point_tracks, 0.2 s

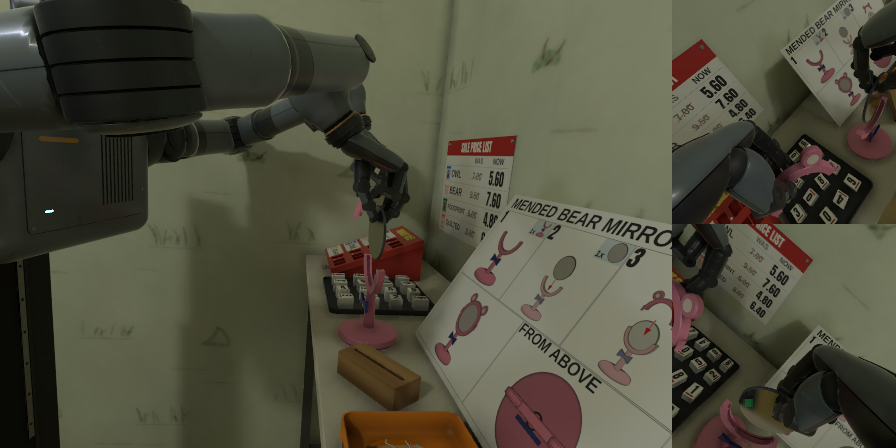R 73 -18 656, 2 98 18, 98 -5 17, 0, tips 17 38 123, 24 53 125, 6 54 124, -14 42 56. L 65 -69 855, -27 96 10, -95 -28 16, 5, tips 17 -35 122, 24 -58 124, 6 -57 124, -14 -43 56. Base. Camera 309, 7 -98 -17
0: (378.7, 139.0, 0.634)
1: (372.7, 212.7, 0.654)
2: (384.3, 212.2, 0.658)
3: (0.017, 0.038, 0.123)
4: (0.024, 0.053, 0.125)
5: (0.006, 0.054, 0.124)
6: (-0.014, 0.042, 0.056)
10: (380.4, 137.4, 0.843)
11: (359.4, 189.8, 0.857)
12: (370.6, 193.0, 0.853)
13: (0.017, -0.035, 0.122)
14: (0.024, -0.058, 0.124)
15: (0.006, -0.057, 0.124)
16: (-0.014, -0.043, 0.056)
base: (0.000, 0.000, 0.000)

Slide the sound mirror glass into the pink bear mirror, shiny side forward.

0: (378.4, 139.0, 0.634)
1: (372.5, 212.7, 0.654)
2: (384.0, 212.1, 0.658)
3: (0.019, 0.053, 0.118)
4: (0.023, 0.045, 0.121)
5: (0.006, 0.049, 0.122)
6: (-0.013, 0.042, 0.056)
10: (380.2, 137.4, 0.844)
11: (360.4, 190.1, 0.857)
12: (369.2, 192.6, 0.854)
13: (0.022, -0.067, 0.106)
14: (0.023, -0.039, 0.116)
15: (0.006, -0.040, 0.115)
16: (-0.013, -0.043, 0.056)
